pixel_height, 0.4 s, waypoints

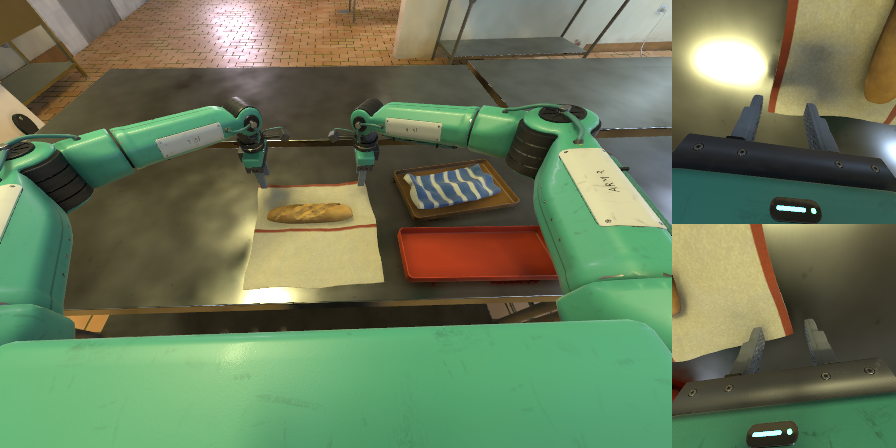R 81 546 568, -1 100 0, -4 0 100, 48. L -226 528 540, 1 100 1, 5 1 -100, 48. Base. Camera 583, 0 82 57, 100 0 0

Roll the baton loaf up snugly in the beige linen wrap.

R358177027500500500500 L262180030501499500497 B500500500
